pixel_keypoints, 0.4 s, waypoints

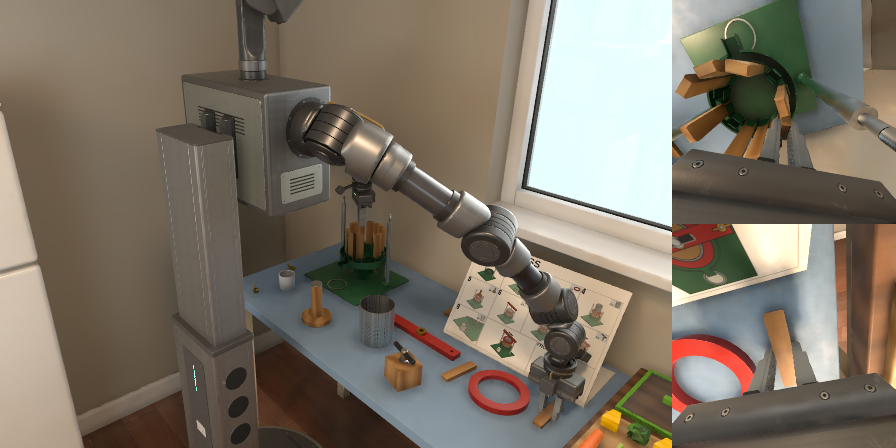R 506 445 1237, -1 92 40, 66 30 -68, 23. L 89 -7 1844, 0 92 40, -19 -39 90, 11. Base. Camera 1667, 1 -92 -40

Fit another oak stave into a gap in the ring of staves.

R718692496704750491712756504 L525448501522492504525500497
